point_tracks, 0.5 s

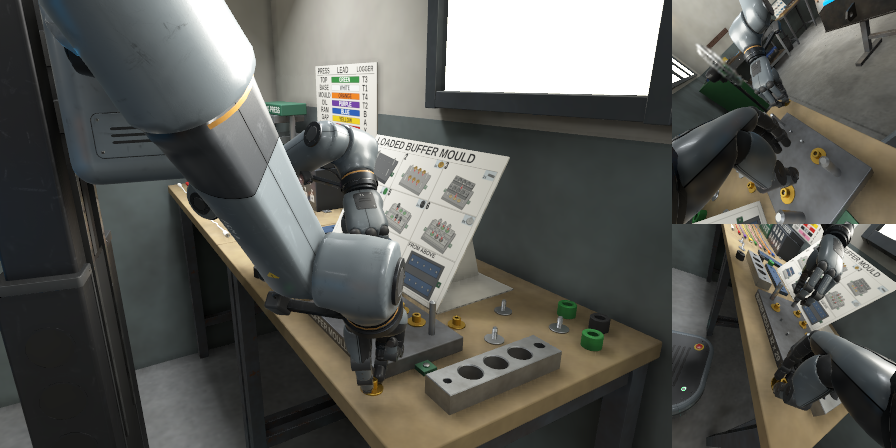R 42 194 594, 3 94 33, 26 -33 91, 4, tips 17 36 122, 24 55 124, 6 59 124, -13 40 59. L 41 81 783, 5 96 26, -17 -25 95, 32, tips 17 -23 124, 26 -71 124, 6 -71 125, -13 -41 66. Base. Camera 409, -3 -95 -30
0: (366.9, 291.0, 0.554)
1: (366.0, 381.3, 0.583)
2: (369.8, 369.4, 0.605)
3: (0.017, 0.036, 0.122)
4: (0.024, 0.055, 0.124)
5: (0.006, 0.059, 0.124)
6: (-0.013, 0.040, 0.059)
10: (356.9, 201.3, 0.751)
11: (355.9, 265.8, 0.808)
12: (362.9, 276.7, 0.759)
13: (0.017, -0.023, 0.124)
14: (0.026, -0.071, 0.124)
15: (0.006, -0.071, 0.125)
16: (-0.013, -0.041, 0.066)
base: (0.000, 0.000, 0.000)

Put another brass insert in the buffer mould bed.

0: (331.0, 276.1, 0.579)
1: (332.5, 362.4, 0.611)
2: (336.5, 353.5, 0.629)
3: (0.018, 0.045, 0.120)
4: (0.024, 0.051, 0.123)
5: (0.006, 0.054, 0.122)
6: (-0.013, 0.041, 0.058)
10: (386.4, 190.2, 0.743)
11: (379.5, 256.2, 0.799)
12: (397.1, 265.4, 0.755)
13: (0.017, -0.022, 0.124)
14: (0.025, -0.071, 0.124)
15: (0.006, -0.072, 0.125)
